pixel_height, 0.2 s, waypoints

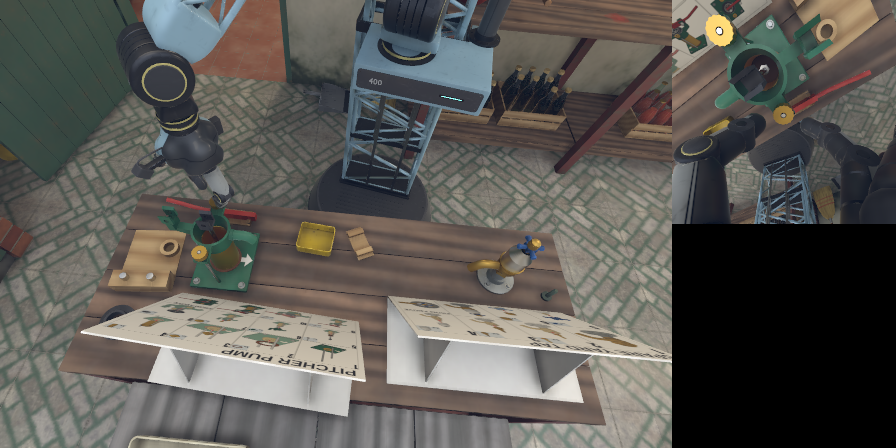R -235 566 411, -2 100 -1, -74 0 67, 40, tips 0 -34 176, 30 124 157, 0 30 178, -30 124 157. Base. Camera 780, 4 86 51, 100 -5 0

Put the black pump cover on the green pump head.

R195185245496495504518t500490500i500500500m500511500r500500501 B500500500
